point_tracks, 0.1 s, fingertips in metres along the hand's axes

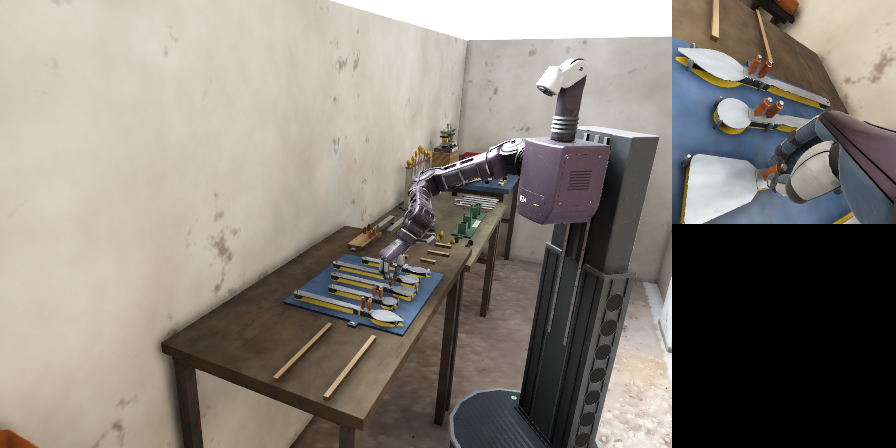R 166 163 1354, -1 95 32, -92 11 -37, 3, tips 13 30 104, 20 47 105, 4 44 104, -9 36 47, -18 35 43. Base. Camera 1462, 1 -95 -32
0: (392.5, 239.7, 1.315)
1: (393.7, 276.5, 1.358)
2: (387.0, 277.6, 1.350)
3 thumb: (0.013, 0.030, 0.104)
4 index: (0.020, 0.047, 0.105)
5 middle: (0.004, 0.044, 0.104)
6 ring: (-0.009, 0.036, 0.047)
7 little: (-0.018, 0.035, 0.043)
base: (0.000, 0.000, 0.000)

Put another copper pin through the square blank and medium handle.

0: (392.5, 240.4, 1.316)
1: (393.4, 277.1, 1.359)
2: (387.6, 278.2, 1.351)
3 thumb: (0.013, 0.036, 0.102)
4 index: (0.019, 0.043, 0.103)
5 middle: (0.004, 0.043, 0.103)
7 little: (-0.018, 0.034, 0.044)
